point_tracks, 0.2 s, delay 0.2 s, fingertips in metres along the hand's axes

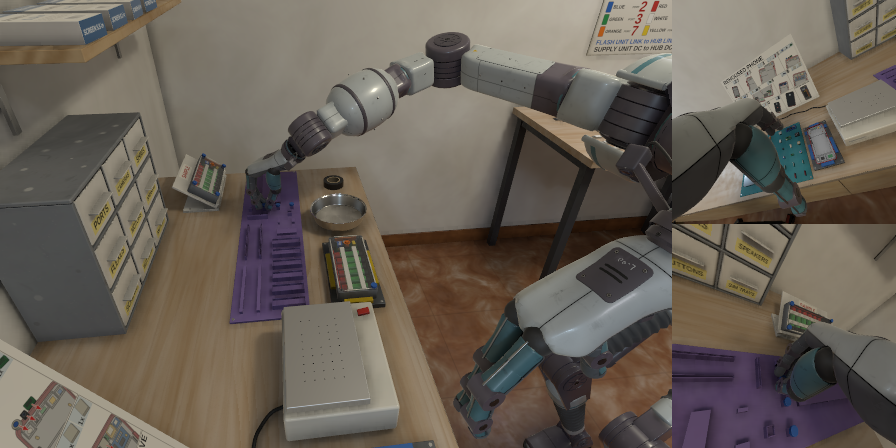R -195 -59 1140, -8 81 58, -92 -28 27, 2, tips 22 47 154, 34 70 154, 9 70 155. L 193 154 399, 0 83 56, 95 -18 26, 119, tips 22 14 152, 30 -130 154, 6 -130 154. Base. Camera 621, 0 -83 -56
0: (263.2, 162.6, 1.070)
1: (267.7, 202.7, 1.137)
2: (260.6, 200.5, 1.143)
3 thumb: (0.022, 0.047, 0.154)
4 index: (0.034, 0.070, 0.154)
5 middle: (0.009, 0.070, 0.155)
10: (575.7, 290.8, 0.332)
11: (592.0, 363.5, 0.417)
12: (473.0, 403.5, 0.381)
13 thumb: (0.022, 0.014, 0.152)
14 index: (0.030, -0.130, 0.154)
15 middle: (0.006, -0.130, 0.154)
base: (0.000, 0.000, 0.000)

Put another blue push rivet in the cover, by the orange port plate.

0: (262.9, 161.6, 1.068)
1: (267.0, 201.7, 1.135)
2: (260.6, 199.7, 1.140)
3 thumb: (0.022, 0.052, 0.153)
4 index: (0.033, 0.068, 0.154)
5 middle: (0.009, 0.067, 0.154)
10: (575.6, 290.7, 0.332)
11: (592.0, 363.4, 0.417)
12: (472.9, 403.3, 0.381)
